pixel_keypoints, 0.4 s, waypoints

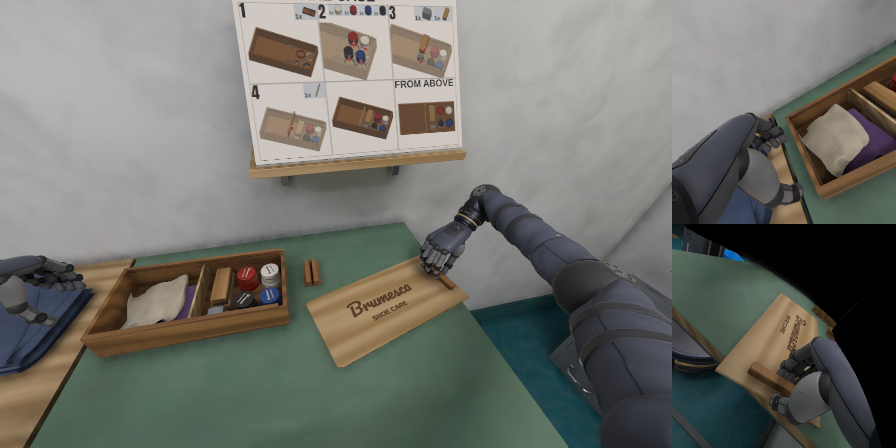R 273 127 672, -13 88 45, -86 13 -49, 21, tips 16 26 124, 21 62 125, 3 62 126, -13 63 121, -28 59 110. L -494 139 459, 18 74 65, 20 62 -76, 60, tips 15 -9 124, 21 -84 125, 4 -85 125, -12 -85 121, -28 -87 109. Base. Head -11 37. Camera 1323, 0 -80 -60

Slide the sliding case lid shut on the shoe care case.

R620489465605550461598552473t503531489i499485495m501487494r501496499l500500500 L160548502215640506240588497t500499500i500501500m500501500r500501500 B500500500
